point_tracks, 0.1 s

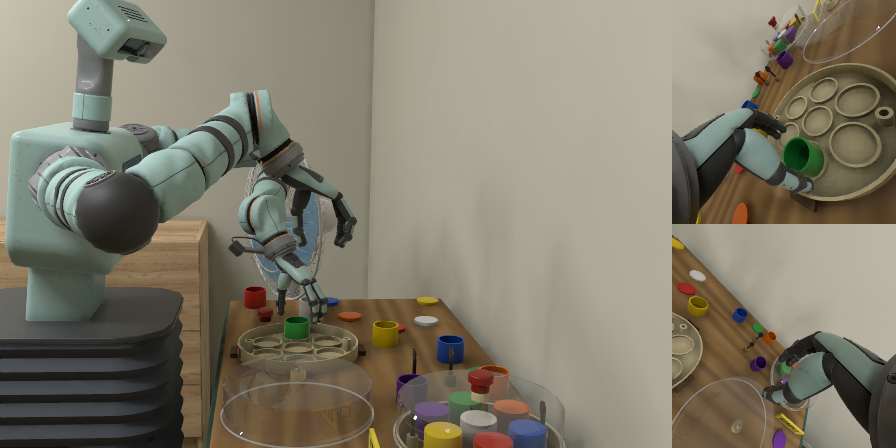R -26 22 1113, -2 98 18, 100 0 9, 42, tips 13 16 105, 17 69 106, 3 73 105. L -71 169 1406, -1 98 18, -82 -11 55, 69, tips 12 2 105, 18 -80 105, 3 -80 105. Base. Camera 1330, 2 -98 -18
0: (318.8, 157.0, 1.091)
1: (296.6, 237.7, 1.110)
2: (338.5, 237.7, 1.115)
3: (0.013, 0.016, 0.105)
4: (0.017, 0.069, 0.106)
5: (0.003, 0.073, 0.105)
10: (297.5, 250.3, 1.385)
11: (278.8, 308.6, 1.431)
12: (316.6, 317.0, 1.381)
13: (0.012, 0.002, 0.105)
14: (0.018, -0.080, 0.105)
15: (0.003, -0.080, 0.105)
base: (0.000, 0.000, 0.000)

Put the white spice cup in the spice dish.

0: (318.5, 158.5, 1.097)
1: (288.5, 238.6, 1.115)
2: (345.7, 238.7, 1.123)
3: (0.013, 0.000, 0.105)
4: (0.017, 0.078, 0.105)
5: (0.004, 0.079, 0.105)
10: (308.3, 241.2, 1.390)
11: (288.6, 299.6, 1.436)
12: (327.8, 307.6, 1.388)
13: (0.013, 0.002, 0.105)
14: (0.018, -0.081, 0.105)
